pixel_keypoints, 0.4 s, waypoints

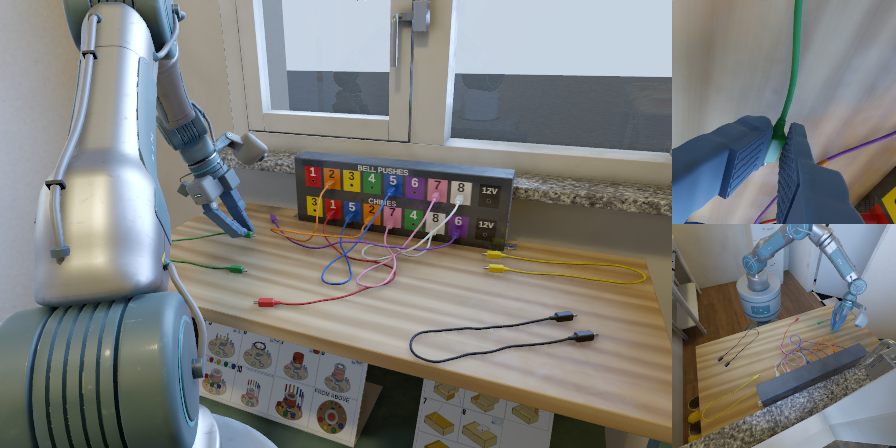R -195 11 1019, 40 80 44, 36 -58 73, 10. Base. Camera 460, -3 -91 -40

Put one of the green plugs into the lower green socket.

R389387466415465474418458469 B500500500
